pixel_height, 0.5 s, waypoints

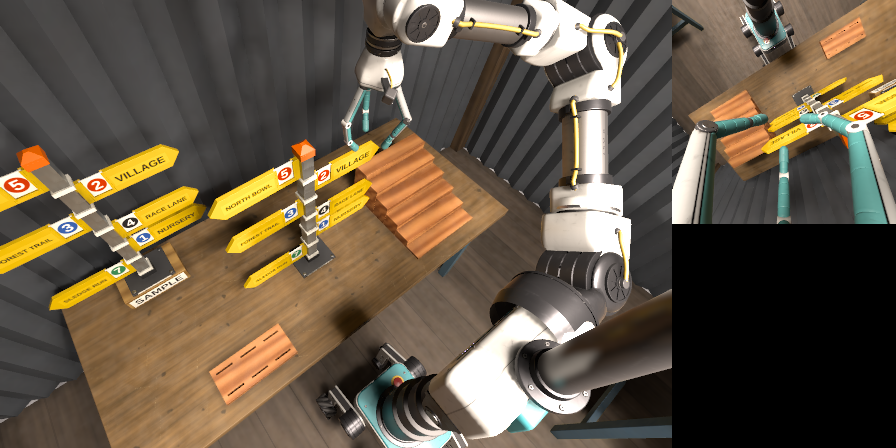R 86 522 546, 0 100 0, -92 0 39, 56, tips 0 -34 200, 30 17 200, -30 17 199. Base. Camera 1104, 3 84 53, 100 -3 0

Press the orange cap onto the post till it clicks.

done
